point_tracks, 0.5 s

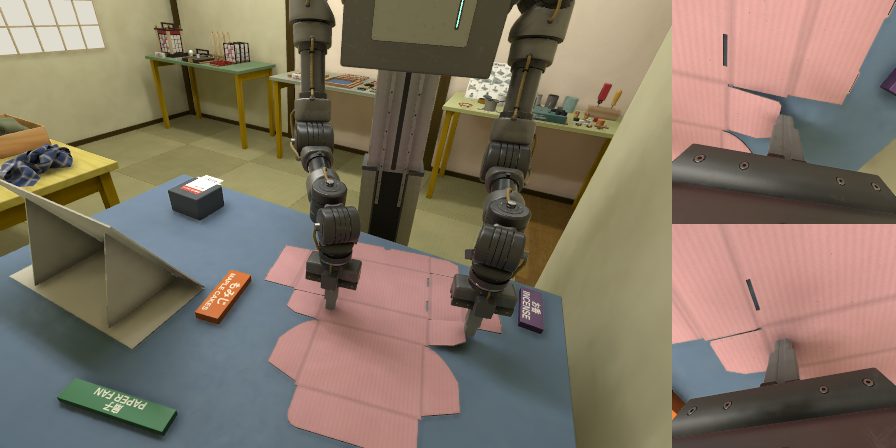R -12 180 764, -8 86 51, 97 19 -17, 0. L 282 220 705, -4 86 52, 97 16 -19, 0. Base. Camera 586, 6 -83 -55
0: (333.6, 260.0, 0.703)
1: (325.5, 301.2, 0.766)
2: (334.0, 303.2, 0.762)
10: (484.5, 284.2, 0.643)
11: (474.1, 328.8, 0.703)
12: (464.2, 326.8, 0.707)
base: (0.000, 0.000, 0.000)

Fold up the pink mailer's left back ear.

0: (334.0, 261.4, 0.705)
1: (326.3, 302.4, 0.768)
2: (334.8, 304.4, 0.765)
10: (471.1, 265.3, 0.627)
11: (460.9, 312.6, 0.687)
12: (450.8, 310.5, 0.691)
